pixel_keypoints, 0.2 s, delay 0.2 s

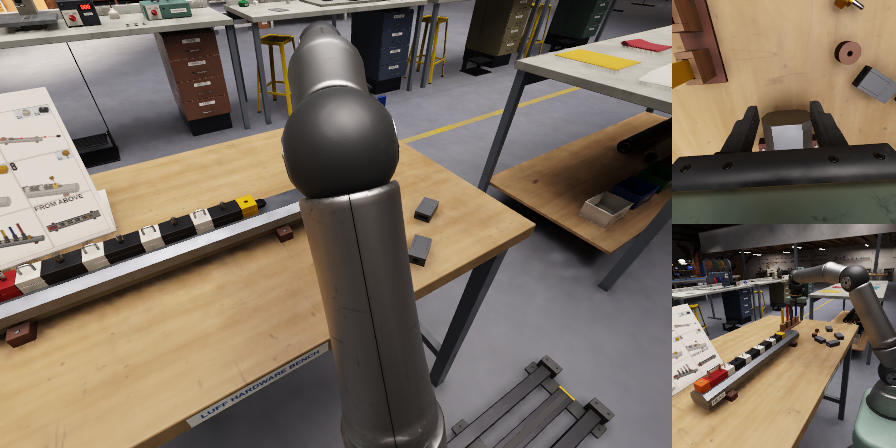R -24 -131 704, 1 75 66, 52 56 -65, 56. Base. Head -30 41. Camera 1330, 0 -76 -66

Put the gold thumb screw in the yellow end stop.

R486326500 B503397498
